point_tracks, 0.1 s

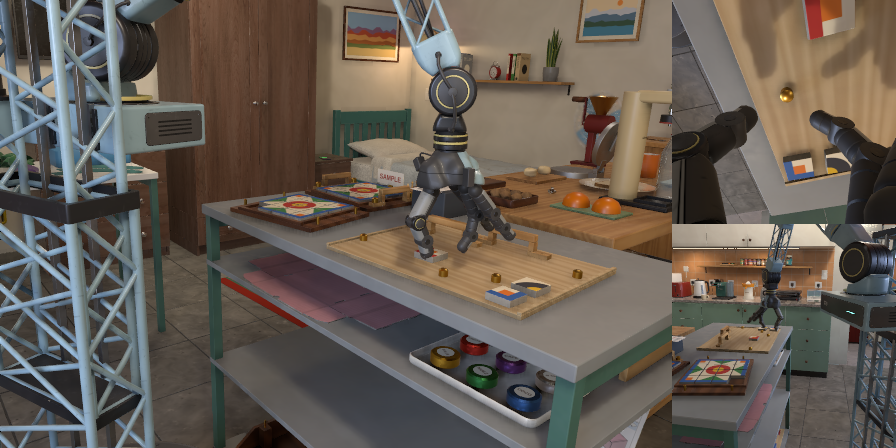R 204 37 1036, 1 96 27, 91 -12 39, 56, tips 0 -41 176, 30 124 157, 0 39 178, -30 123 159. Camera 373, 3 -97 -26
0: (447.7, 179.3, 1.003)
1: (427.4, 245.5, 1.021)
2: (461.6, 240.0, 1.051)
3: (0.000, -0.041, 0.176)
4: (0.030, 0.124, 0.157)
5: (0.000, 0.039, 0.178)
6: (-0.030, 0.123, 0.159)

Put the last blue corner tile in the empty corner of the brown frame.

0: (474.1, 188.1, 0.963)
1: (453.3, 257.4, 0.977)
2: (485.2, 250.5, 1.014)
4: (0.030, 0.124, 0.158)
5: (0.000, 0.038, 0.178)
6: (-0.030, 0.125, 0.157)
